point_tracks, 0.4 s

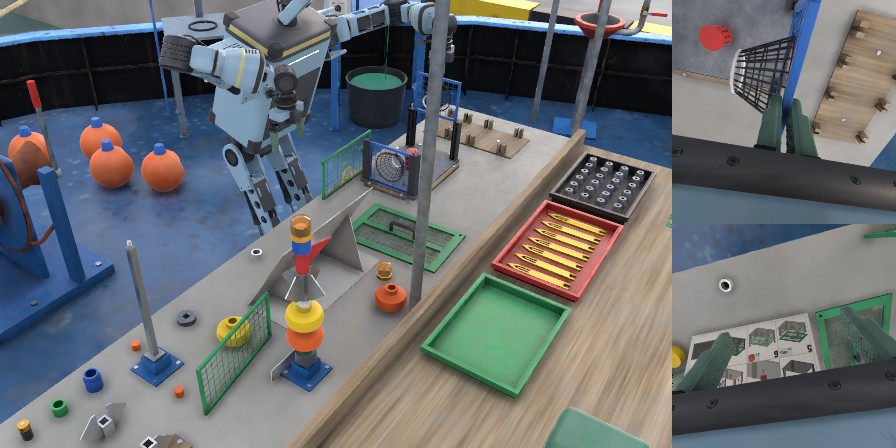R -150 -257 2018, 0 82 58, 59 -47 66, 110. L 395 -556 2471, 0 82 57, 60 -46 66, 7. Base. Camera 1300, 0 -82 -58
0: (285.3, 105.2, 1.949)
1: (273.4, 148.7, 1.975)
2: (300.0, 132.9, 2.061)
10: (441.2, 47.1, 2.402)
11: (439.8, 76.6, 2.480)
12: (436.4, 78.7, 2.462)
base: (0.000, 0.000, 0.000)

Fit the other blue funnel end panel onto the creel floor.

0: (285.3, 105.2, 1.949)
1: (273.4, 148.8, 1.975)
2: (300.0, 132.9, 2.061)
10: (440.1, 60.7, 2.432)
11: (438.1, 89.7, 2.508)
12: (435.6, 91.3, 2.494)
